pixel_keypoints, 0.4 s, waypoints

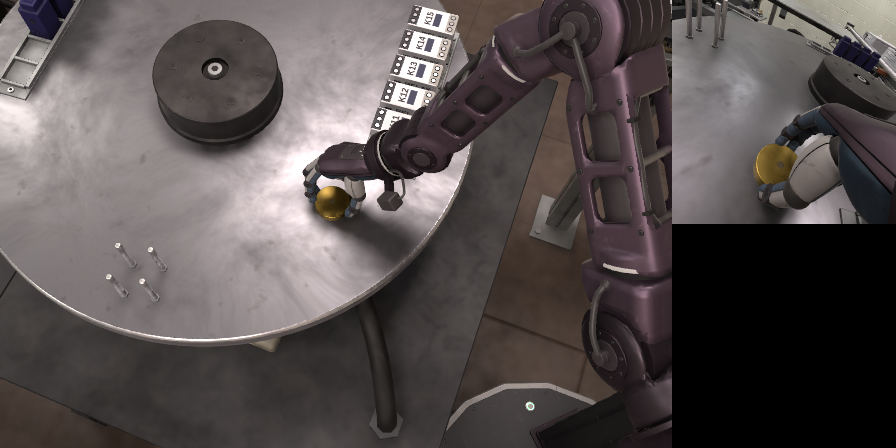R -6 -32 975, -16 60 78, -87 -46 17, 42, tips 13 11 104, 20 65 105, 5 67 105, -8 35 47, -18 34 43. Camera 892, 0 -41 -91

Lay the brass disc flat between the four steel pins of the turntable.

R508389511493502491465474489t501519497i499490498m500491498r500501499l500501499
